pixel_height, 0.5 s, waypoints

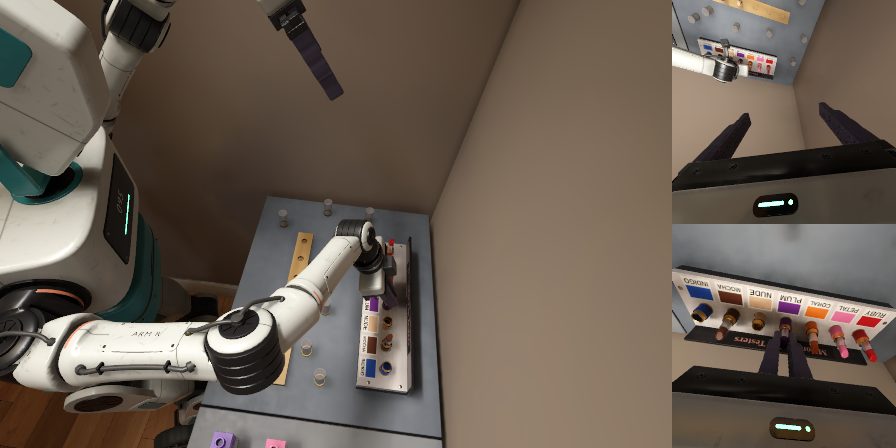R 170 777 390, 42 91 -4, 9 0 100, 14. L -8 309 573, 48 87 14, -28 0 96, 128. Base. Camera 858, 4 79 62, 100 -5 0

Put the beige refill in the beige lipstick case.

R391296083500500500515 L321066550
